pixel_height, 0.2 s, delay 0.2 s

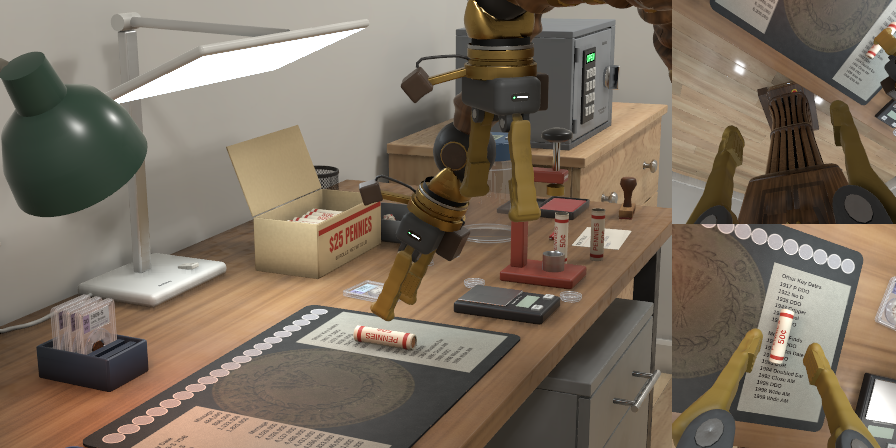R 66 429 1310, -37 91 20, 47 -1 88, 50. L 156 252 1086, 0 100 0, -30 0 95, 100. Camera 496, -1 25 97, 100 2 0

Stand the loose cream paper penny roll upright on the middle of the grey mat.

R396325031500500500500 L497196244500500500500
